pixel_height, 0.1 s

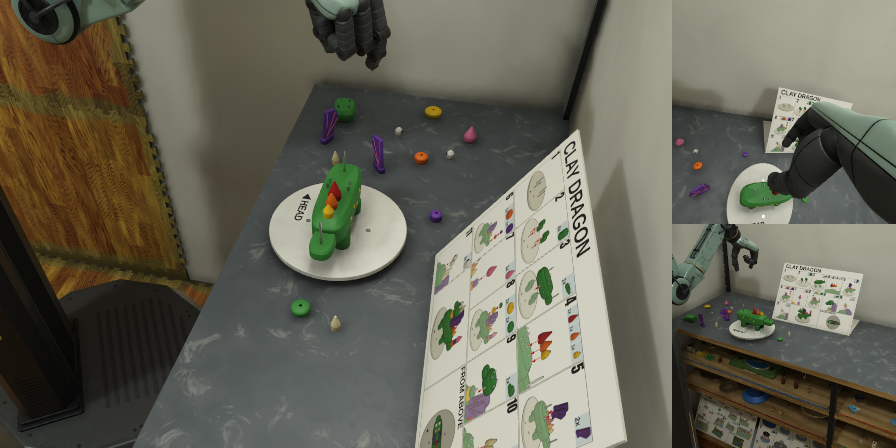R 17 398 749, 14 97 18, 77 1 -64, 31, tips 19 22 148, 20 91 150, 8 52 89, -13 48 80. Base. Camera 715, 0 69 72, 100 1 0

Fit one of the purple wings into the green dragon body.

R359053289496513504501t500500500i500500500m500500500r500500500 B500500500
